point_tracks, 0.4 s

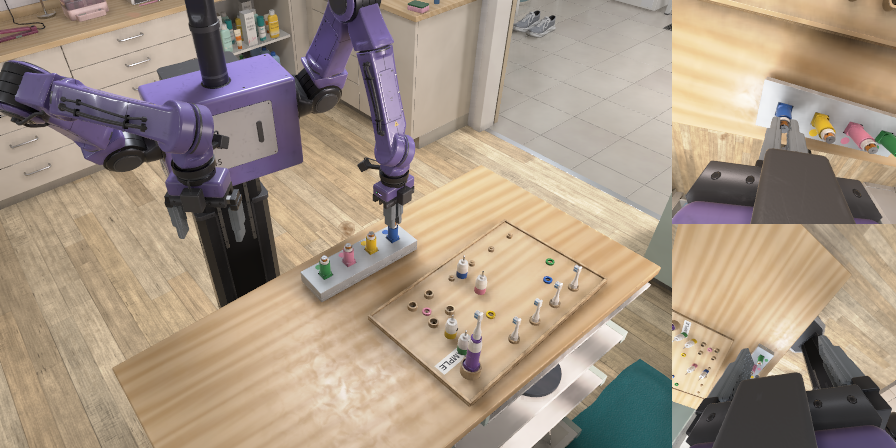R -221 11 981, 5 75 66, -99 -5 13, 94. L 143 -11 1390, 5 76 65, -76 45 -47, 12. Base. Camera 1004, -5 -76 -65
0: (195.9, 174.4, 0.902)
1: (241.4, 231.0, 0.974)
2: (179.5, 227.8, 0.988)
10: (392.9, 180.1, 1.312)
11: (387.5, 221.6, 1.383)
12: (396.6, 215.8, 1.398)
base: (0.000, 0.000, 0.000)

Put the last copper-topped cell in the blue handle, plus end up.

10: (392.8, 180.3, 1.312)
11: (385.2, 223.2, 1.379)
12: (398.9, 214.6, 1.402)
